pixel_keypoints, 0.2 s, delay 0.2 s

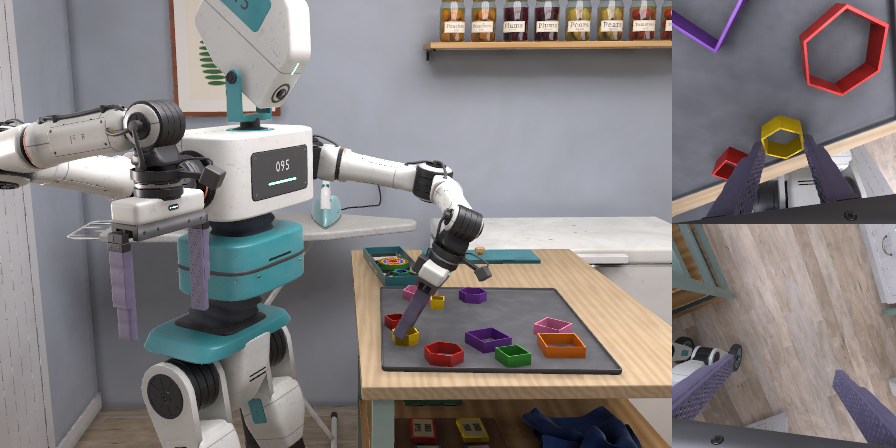R -232 124 978, 1 98 21, -50 18 -85, 128. L 144 215 1497, -42 84 35, -37 20 -91, 50. Base. Camera 1418, -1 -98 -21

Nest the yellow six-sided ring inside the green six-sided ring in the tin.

R325506500 L594574499562650501571636497 B500500500
